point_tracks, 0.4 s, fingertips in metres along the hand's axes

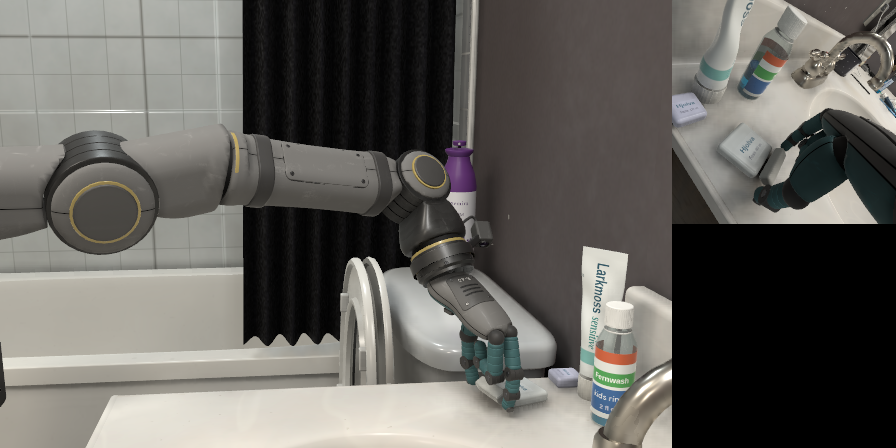R 153 160 678, 11 96 25, 38 19 -91, 32, tips 12 9 105, 12 69 105, 5 37 56. Camera 313, 0 -98 -20
0: (482.6, 270.6, 0.648)
1: (474.9, 375.3, 0.702)
2: (505.4, 396.6, 0.654)
3 thumb: (0.012, 0.009, 0.105)
4 index: (0.012, 0.069, 0.105)
5 middle: (0.005, 0.037, 0.056)

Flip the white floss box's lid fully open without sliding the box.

0: (475.5, 271.9, 0.647)
1: (475.5, 374.1, 0.703)
2: (506.9, 395.7, 0.655)
3 thumb: (0.012, 0.007, 0.105)
4 index: (0.013, 0.070, 0.105)
5 middle: (0.005, 0.036, 0.063)
